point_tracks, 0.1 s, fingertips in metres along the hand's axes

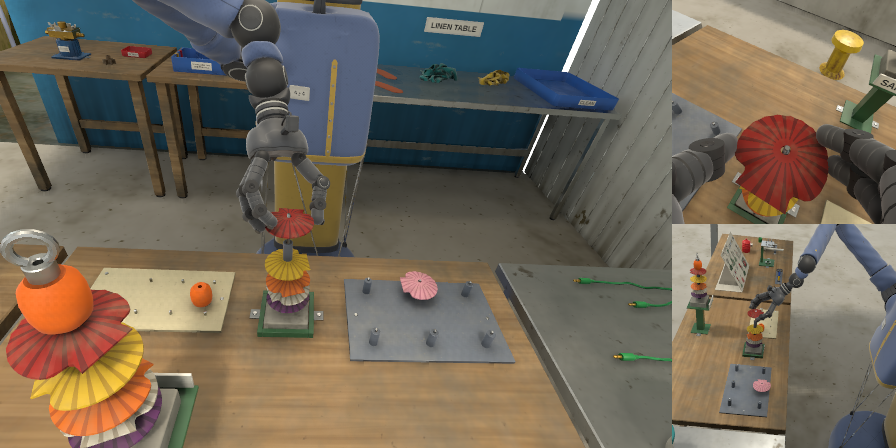R -82 -13 659, 18 97 -15, -89 9 -45, 75, tips 0 -53 176, 15 39 177, -15 51 178. Base. Camera 655, 9 -80 -60
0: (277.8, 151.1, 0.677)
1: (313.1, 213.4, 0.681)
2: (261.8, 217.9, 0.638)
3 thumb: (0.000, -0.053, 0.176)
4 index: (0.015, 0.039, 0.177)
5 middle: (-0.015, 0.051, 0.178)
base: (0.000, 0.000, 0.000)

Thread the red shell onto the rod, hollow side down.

0: (277.6, 152.1, 0.679)
1: (309.0, 214.6, 0.679)
2: (266.0, 218.4, 0.643)
3 thumb: (0.000, -0.045, 0.177)
5 middle: (-0.015, 0.039, 0.177)
